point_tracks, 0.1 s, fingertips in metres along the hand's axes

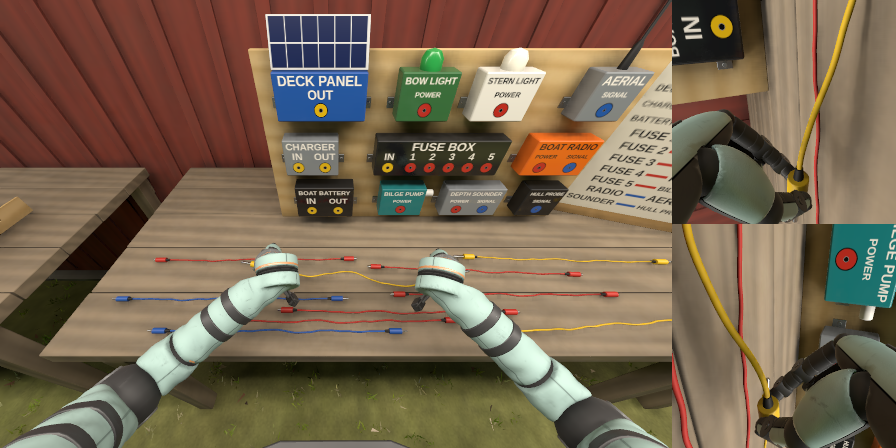R 288 119 602, 70 46 55, -10 -69 72, 4, tips 13 27 104, 17 49 106, 5 37 53. L -199 104 624, -69 40 60, -22 68 -70, 3, tips 12 -28 104, 14 -50 105, 5 -37 55. Base. Head 0 36. Camera 561, 0 -72 -70
0: (427.3, 251.8, 0.537)
1: (453.2, 275.1, 0.594)
2: (448.9, 267.0, 0.611)
3 thumb: (0.013, 0.027, 0.104)
4 index: (0.017, 0.049, 0.106)
5 middle: (0.005, 0.037, 0.053)
10: (284.0, 247.3, 0.552)
11: (255.8, 266.9, 0.616)
12: (259.7, 259.7, 0.632)
13 thumb: (0.012, -0.028, 0.104)
14 index: (0.014, -0.050, 0.105)
15 middle: (0.005, -0.037, 0.055)
base: (0.000, 0.000, 0.000)
head: (-0.002, 0.631)

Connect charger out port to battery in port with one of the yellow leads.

0: (420.7, 246.9, 0.511)
1: (446.0, 267.6, 0.578)
2: (441.5, 261.0, 0.592)
3 thumb: (0.017, 0.043, 0.099)
4 index: (0.016, 0.032, 0.099)
5 middle: (0.005, 0.038, 0.053)
10: (282.1, 245.4, 0.531)
11: (255.4, 262.2, 0.604)
12: (259.7, 256.1, 0.618)
13 thumb: (0.015, -0.044, 0.099)
14 index: (0.016, -0.034, 0.099)
15 middle: (0.005, -0.038, 0.053)
head: (-0.005, 0.628)
